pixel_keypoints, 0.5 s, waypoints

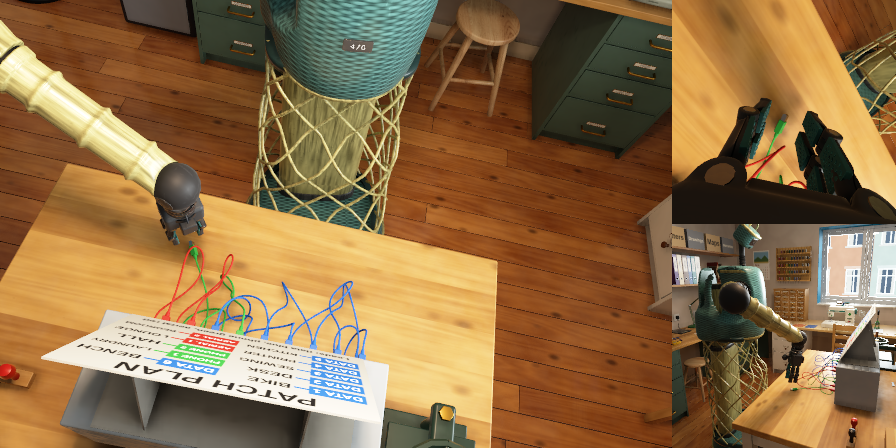R -339 9 1172, -20 33 92, 87 -38 33, 44. Base. Camera 1146, 12 -49 -86

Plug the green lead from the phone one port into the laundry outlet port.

R345478505335514505362498504 B500500500
